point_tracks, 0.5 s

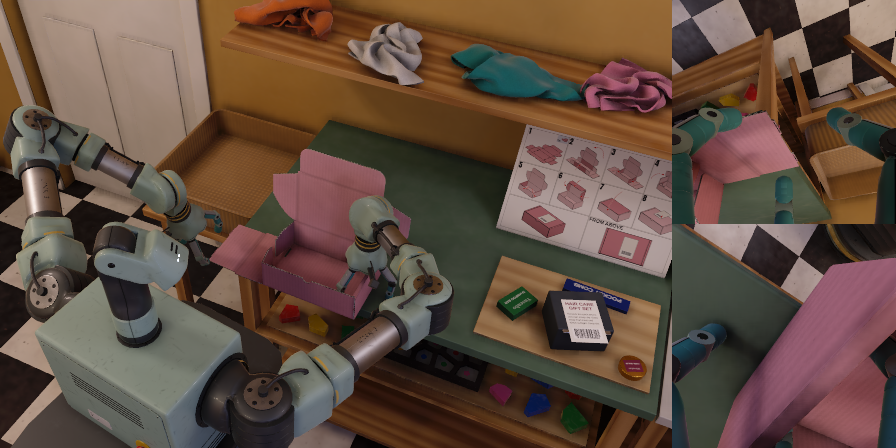R 64 149 1611, -5 71 70, -93 -29 23, 112, tips 0 -64 147, 56 32 146, -55 32 147. L -326 46 1654, 17 48 86, -95 -14 27, 84, tips 0 50 147, 43 -25 147, -43 -25 146. Base. Camera 1237, 2 -72 -69
0: (365.9, 251.3, 1.526)
1: (388.4, 294.7, 1.595)
2: (335.9, 277.1, 1.626)
3: (0.000, -0.064, 0.147)
4: (0.056, 0.032, 0.146)
5: (-0.055, 0.032, 0.147)
10: (182.9, 217.6, 1.551)
11: (181.6, 238.8, 1.668)
12: (220.3, 245.0, 1.640)
13: (0.000, 0.050, 0.147)
14: (0.043, -0.025, 0.147)
15: (-0.043, -0.025, 0.146)
base: (0.000, 0.000, 0.000)

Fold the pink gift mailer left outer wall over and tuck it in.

0: (365.3, 258.2, 1.538)
1: (388.9, 301.4, 1.605)
2: (335.2, 284.0, 1.638)
3: (0.000, -0.065, 0.147)
4: (0.061, 0.033, 0.147)
5: (-0.056, 0.030, 0.148)
10: (191.6, 236.6, 1.579)
11: (187.4, 237.8, 1.712)
12: (238.4, 245.5, 1.677)
13: (0.000, 0.067, 0.147)
14: (0.058, -0.033, 0.147)
15: (-0.059, -0.034, 0.146)
